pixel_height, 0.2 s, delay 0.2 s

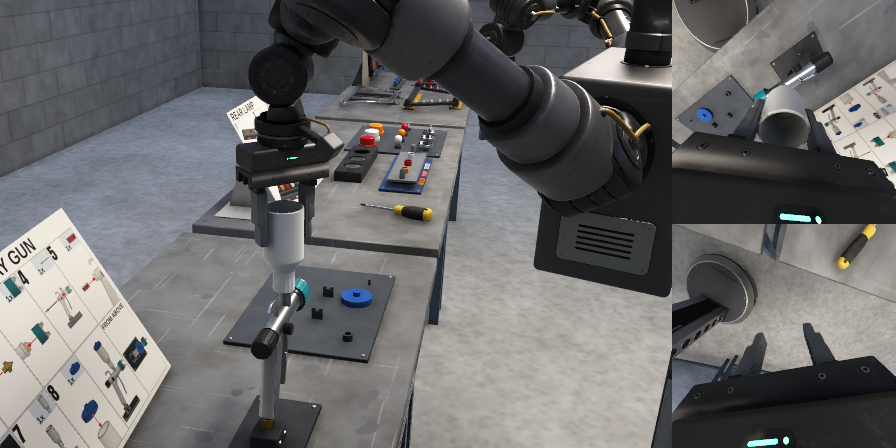R 344 378 1518, 0 100 0, -30 0 95, 52. L -62 349 873, 0 100 0, -85 0 -52, 53. Base. Camera 624, 1 36 93, 100 -2 0

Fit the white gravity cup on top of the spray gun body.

R490137246 L283232274500609500492 B500500500
